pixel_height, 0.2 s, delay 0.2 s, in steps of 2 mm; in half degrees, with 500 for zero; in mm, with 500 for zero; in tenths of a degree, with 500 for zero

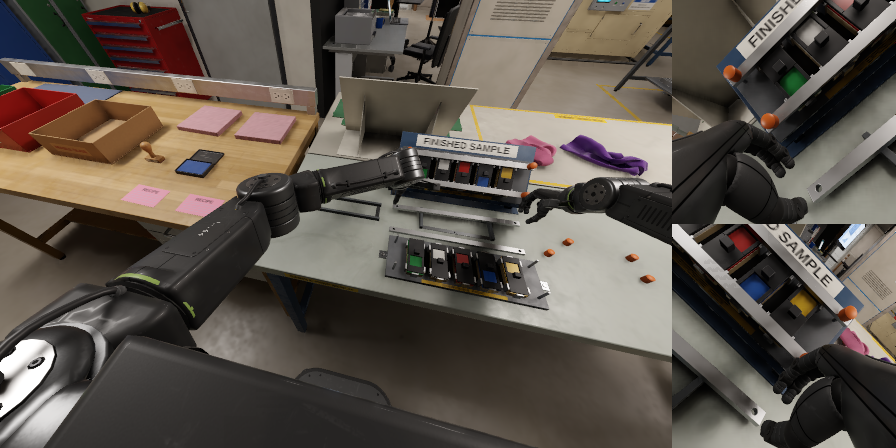R 536 487 411, -1 100 0, 16 0 99, 25, tips 13 20 104, 20 58 105, 6 56 105, -8 34 55, -18 33 50. L 180 488 488, 0 100 0, -20 0 -98, 28, tips 12 -19 104, 20 -60 105, 6 -59 106, -8 -34 56, -18 -33 50. Base. Camera 1427, 0 79 62, 100 0 0

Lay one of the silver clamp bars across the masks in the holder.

R527213469500505499503t500499500i500500500m500505501r500500500l500499500 L395195469500500500501t500499500i500500500r500501499l499500500 B500500500
